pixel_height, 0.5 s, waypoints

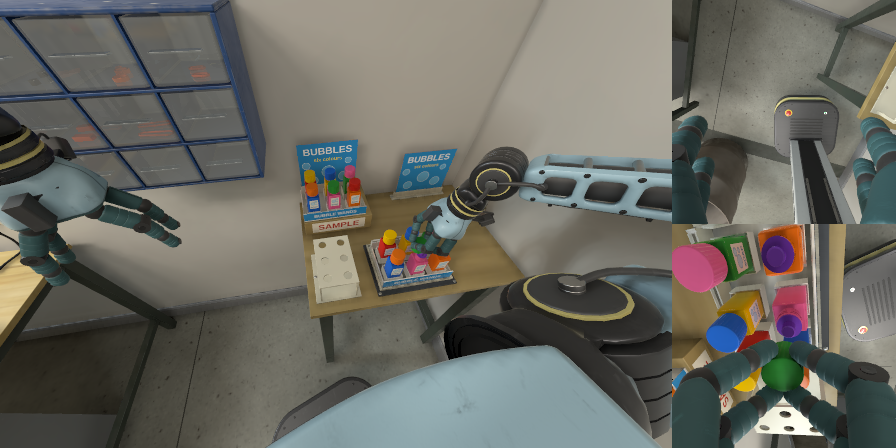R 199 425 309, -24 97 10, 2 11 -99, 7, tips 20 -12 130, 19 12 130, -19 7 128, -19 -8 129. L -306 261 181, 0 100 0, 89 0 46, 112, tips 19 66 131, 19 -66 131, -19 -66 131, -19 66 131. Base. Camera 577, 0 76 65, 100 0 0

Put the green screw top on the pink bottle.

R422243148498500495493t499506497i500490496m500494497r500505498 L118247316500500500500 B500500500
